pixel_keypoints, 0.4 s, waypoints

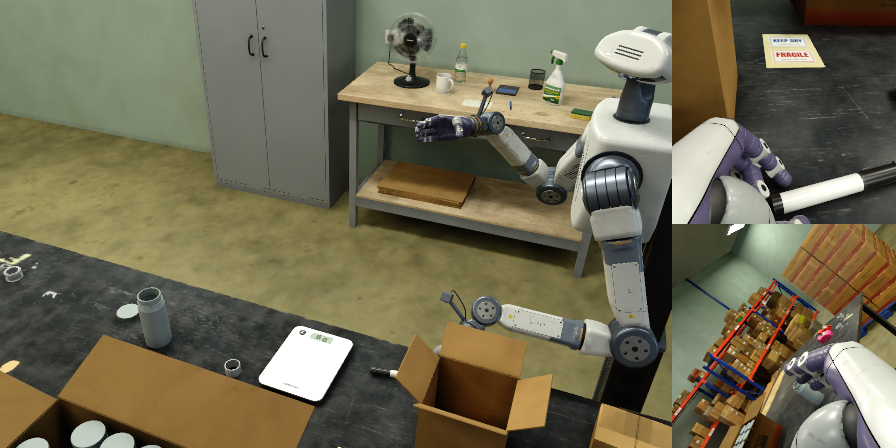R 290 -260 1670, -40 41 -82, -91 -24 33, 96, tips 15 -12 123, 21 106 124, 4 106 125, -13 107 122, -28 104 102. L 203 368 1433, -61 59 54, 23 -51 83, 16, tips 16 -25 125, 15 -68 126, 6 -43 75, -10 -41 66, -22 -39 60. Base. Camera 2036, -1 -85 -53

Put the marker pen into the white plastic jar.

R612343500 L618691500584721497582732503t499492500i500509500m500500501r500500500l500500500
